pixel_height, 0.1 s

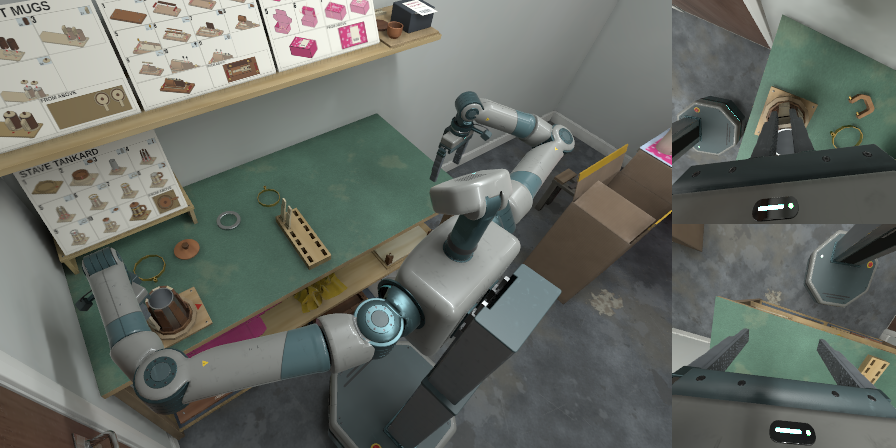R 444 930 1013, 0 100 0, -72 0 -69, 128. L -499 1052 488, 0 100 1, -90 0 43, 21. Base. Camera 1226, 4 78 62, 100 -6 0

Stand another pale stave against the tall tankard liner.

R444168296 L141312175500500500479 B500500500
